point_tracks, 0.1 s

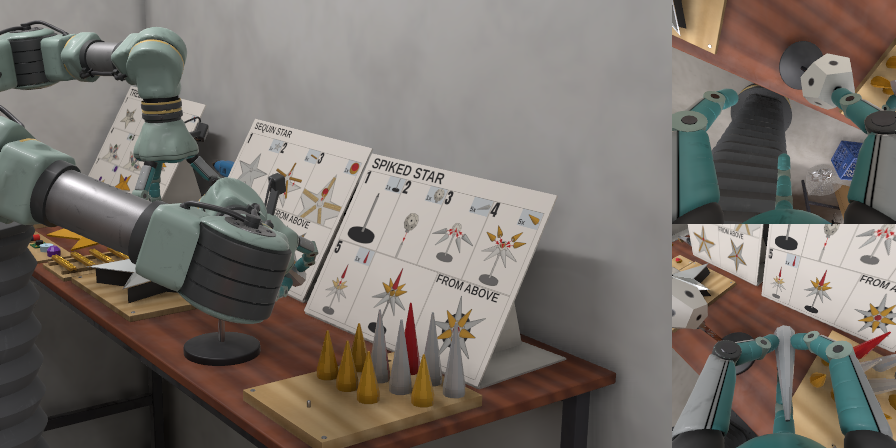R -68 65 1552, 27 32 91, 70 58 -42, 17, tips 0 -15 145, 15 9 145, -15 9 146. L -247 -11 1633, 6 97 25, 100 -6 -2, 114, tips 0 66 147, 56 -32 147, -56 -32 147. Base. Camera 595, 0 -97 -25
0: (259.3, 243.2, 1.443)
1: (278.7, 260.6, 1.560)
2: (296.3, 276.0, 1.545)
3: (0.000, -0.015, 0.145)
4: (0.015, 0.009, 0.145)
5: (-0.015, 0.009, 0.146)
10: (163.9, 137.8, 1.603)
11: (215.8, 213.5, 1.631)
12: (127.5, 218.5, 1.634)
13: (0.000, 0.066, 0.147)
14: (0.056, -0.032, 0.147)
15: (-0.056, -0.032, 0.147)
base: (0.000, 0.000, 0.000)

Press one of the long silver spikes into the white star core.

0: (255.1, 248.9, 1.441)
1: (275.4, 262.1, 1.558)
2: (293.4, 277.8, 1.544)
3: (0.000, 0.010, 0.129)
4: (-0.017, -0.010, 0.119)
5: (0.018, -0.009, 0.119)
10: (167.6, 145.4, 1.606)
11: (213.9, 223.5, 1.636)
12: (127.2, 223.4, 1.636)
13: (0.000, 0.061, 0.149)
